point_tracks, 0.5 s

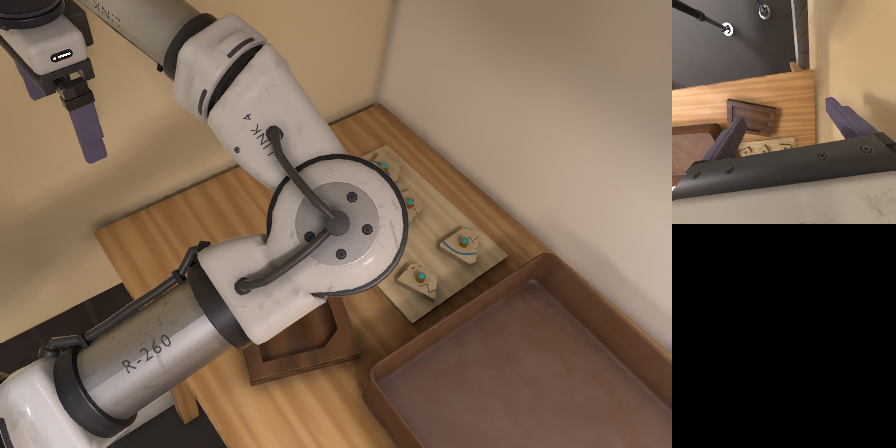R -281 -111 580, -10 62 78, -68 -62 40, 110. Base. Camera 1530, 10 -62 -78
0: (25.3, 9.5, 0.486)
1: (95.2, 151.1, 0.553)
2: (34.6, 83.5, 0.606)
base: (0.000, 0.000, 0.000)

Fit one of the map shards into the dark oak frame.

0: (24.7, 9.4, 0.486)
1: (94.7, 151.0, 0.553)
2: (34.1, 83.4, 0.606)
base: (0.047, -0.006, 0.001)
